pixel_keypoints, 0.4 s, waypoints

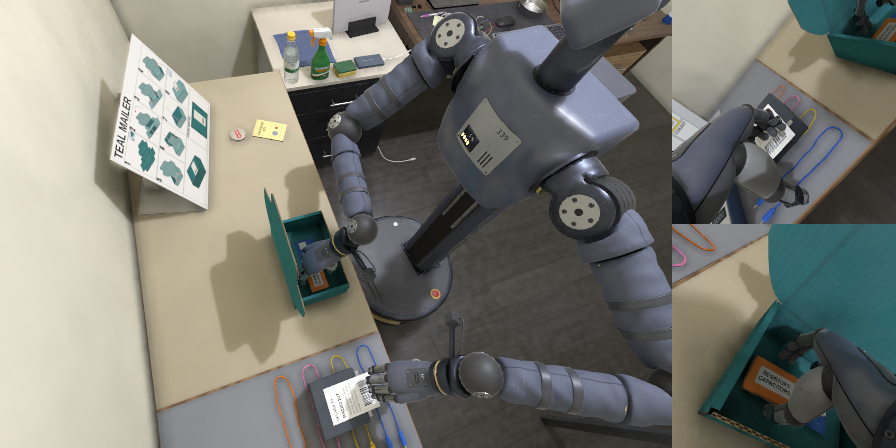R -54 138 920, -12 43 89, -93 26 -25, 65, tips 15 7 125, 24 86 125, 6 89 126, -10 40 66, -21 40 59. L 129 337 756, -11 44 89, 99 -1 12, 83, tips 15 2 125, 21 -96 125, 4 -96 125, -12 -97 122, -27 -97 106. Base. Camera 1747, 12 -43 -90

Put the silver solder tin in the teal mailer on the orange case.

R492515441501536447473549448t500500500i500500500m500498500r500500499l500499501 L572716500576719500535722501t500500500i500500500m500500500r500499500l500500500 B500500500
